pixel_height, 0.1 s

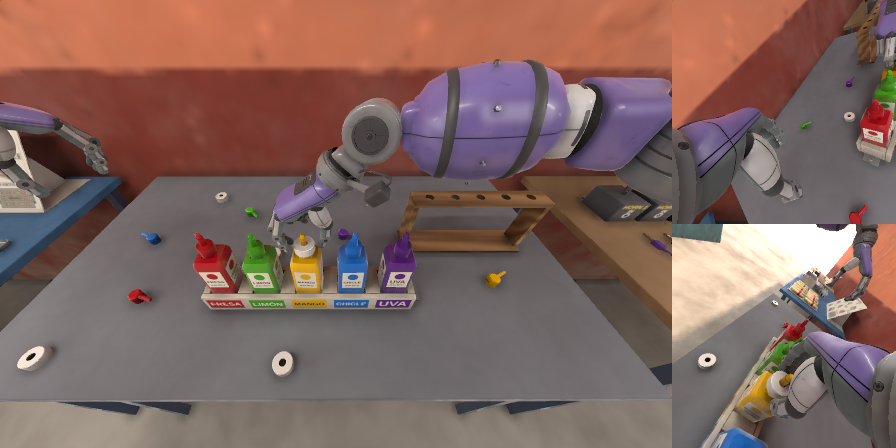R -57 309 261, 1 100 1, -100 1 -1, 43, tips 15 18 124, 23 76 125, 6 76 125, -10 40 66. L -437 206 316, 0 100 0, -50 0 -86, 65, tips 15 -7 125, 21 -86 126, 4 -87 126, -12 -86 121. Base. Head 0 45. Camera 492, 0 71 71, 100 0 0

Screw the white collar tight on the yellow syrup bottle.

R303242183500450500501t500499500r500500500 L070175287500500500501i500499500m500499500r500500500 B500500500
